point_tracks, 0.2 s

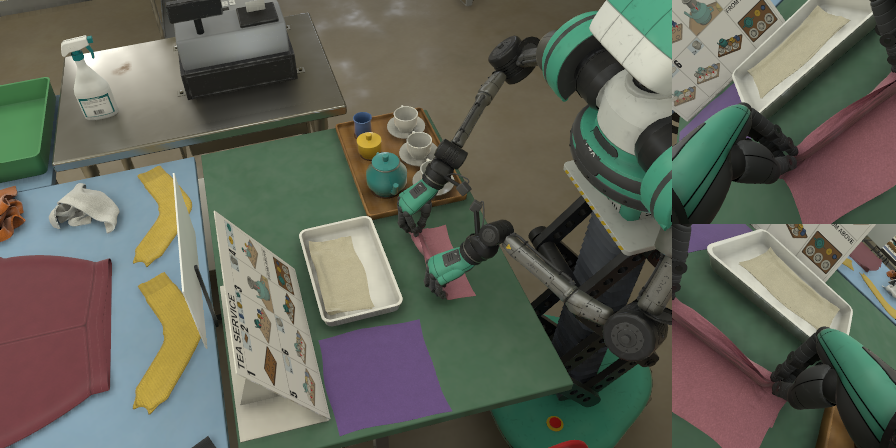R 206 16 1667, 11 73 68, -93 32 -19, 0, tips 14 40 125, 22 51 126, 4 54 126, -12 47 122, -28 49 109. L 249 141 1545, 6 63 77, 99 -11 1, 0, tips 16 -42 125, 24 -53 126, 4 -53 126, -12 -47 122, -27 -49 109. Base. Camera 1282, -7 -68 -73
0: (414.1, 193.6, 1.586)
1: (418.9, 227.8, 1.669)
2: (411.8, 230.3, 1.665)
3: (0.014, 0.040, 0.125)
4: (0.022, 0.051, 0.126)
5: (0.004, 0.054, 0.126)
6: (-0.012, 0.047, 0.122)
7: (-0.028, 0.049, 0.109)
10: (443.3, 252.3, 1.452)
11: (443.9, 282.0, 1.545)
12: (435.5, 282.9, 1.545)
13: (0.016, -0.042, 0.125)
14: (0.024, -0.053, 0.126)
15: (0.004, -0.053, 0.126)
16: (-0.012, -0.047, 0.122)
17: (-0.027, -0.049, 0.109)
base: (0.000, 0.000, 0.000)

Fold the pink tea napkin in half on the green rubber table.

0: (411.0, 196.0, 1.590)
1: (414.7, 230.6, 1.673)
2: (407.6, 232.9, 1.669)
3: (0.017, 0.061, 0.117)
4: (0.020, 0.038, 0.120)
5: (0.004, 0.048, 0.123)
6: (-0.012, 0.048, 0.122)
10: (439.9, 255.6, 1.456)
11: (439.1, 285.0, 1.550)
12: (430.8, 285.7, 1.549)
13: (0.017, -0.061, 0.117)
14: (0.020, -0.038, 0.120)
15: (0.005, -0.046, 0.122)
